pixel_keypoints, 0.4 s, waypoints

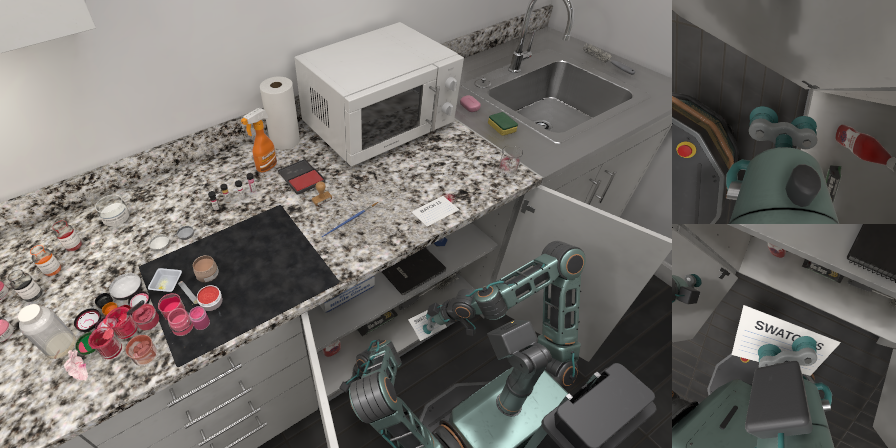R 301 327 1505, -46 47 75, 34 -69 64, 0. L 53 556 1513, -27 73 63, -47 -67 58, 40. Camera 1921, -5 -69 -72

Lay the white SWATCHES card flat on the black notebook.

R604580574586601577587594575 L526720500
